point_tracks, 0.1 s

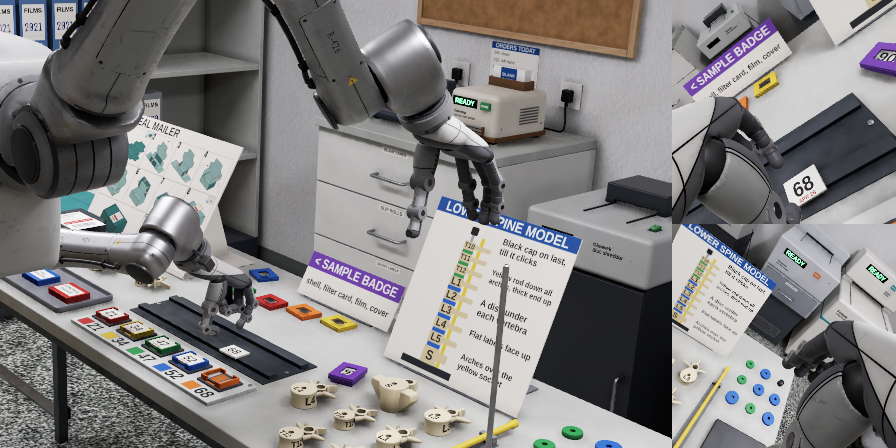R 136 -6 1365, -5 96 29, 77 -15 63, 104, tips 9 -10 133, 25 112 135, 7 113 135, -11 113 131. L -186 182 1876, -4 96 28, -71 17 -69, 22, tips 15 -24 122, 17 -77 124, 7 -47 80, -11 -44 71. Base. Camera 782, 5 -96 -29
0: (451.7, 123.3, 1.330)
1: (407.8, 225.2, 1.326)
2: (477.6, 210.9, 1.404)
3: (0.009, -0.010, 0.133)
4: (0.025, 0.112, 0.135)
5: (0.007, 0.113, 0.135)
6: (-0.011, 0.113, 0.131)
10: (227.7, 262.9, 1.843)
11: (217.2, 332.3, 1.862)
12: (236.2, 326.5, 1.891)
13: (0.015, -0.024, 0.122)
14: (0.017, -0.077, 0.124)
15: (0.007, -0.047, 0.080)
16: (-0.011, -0.044, 0.071)
base: (0.000, 0.000, 0.000)

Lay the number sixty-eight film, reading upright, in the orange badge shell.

0: (451.4, 123.1, 1.330)
1: (407.5, 225.1, 1.326)
2: (477.3, 210.7, 1.403)
10: (234.6, 265.7, 1.851)
11: (223.7, 334.5, 1.871)
12: (242.3, 328.7, 1.900)
